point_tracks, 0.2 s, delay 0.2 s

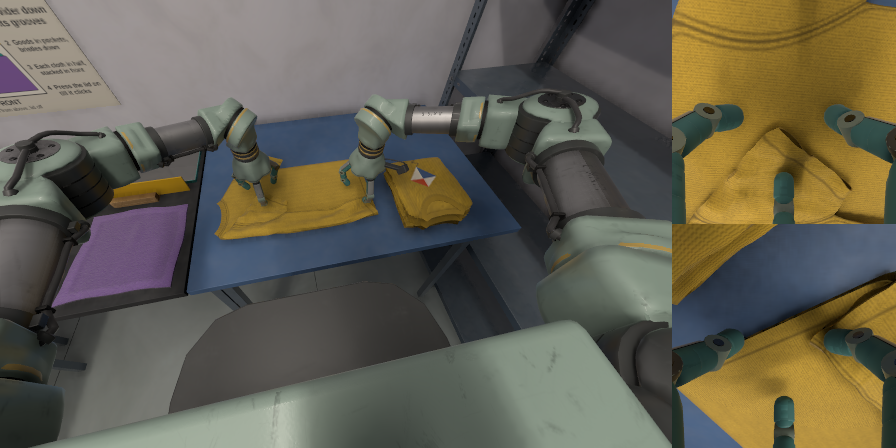R 75 -111 716, -4 43 90, -74 59 -32, 69, tips 0 -43 147, 37 21 147, -37 21 146. L -215 -101 709, -4 43 90, 68 -65 34, 70, tips 0 43 147, 37 -22 146, -37 -22 147. Base. Head -12 54. Camera 551, 0 -58 -82
0: (367.4, 157.3, 0.608)
1: (371.4, 177.0, 0.730)
2: (349.7, 193.5, 0.701)
3: (0.000, -0.043, 0.147)
4: (0.037, 0.021, 0.147)
5: (-0.037, 0.021, 0.146)
10: (249.2, 160.6, 0.601)
11: (272.4, 179.0, 0.724)
12: (247.9, 197.6, 0.693)
13: (0.000, 0.043, 0.147)
14: (0.037, -0.022, 0.146)
15: (-0.037, -0.022, 0.147)
base: (0.000, 0.000, 0.000)
head: (-0.202, 0.950)

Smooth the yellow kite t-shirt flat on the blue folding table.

0: (366.3, 152.8, 0.617)
1: (370.5, 172.9, 0.739)
2: (348.9, 189.1, 0.711)
4: (0.037, 0.022, 0.147)
5: (-0.037, 0.022, 0.146)
10: (250.1, 153.7, 0.616)
11: (272.8, 172.7, 0.740)
12: (248.7, 190.7, 0.709)
14: (0.038, -0.022, 0.146)
head: (-0.204, 0.950)
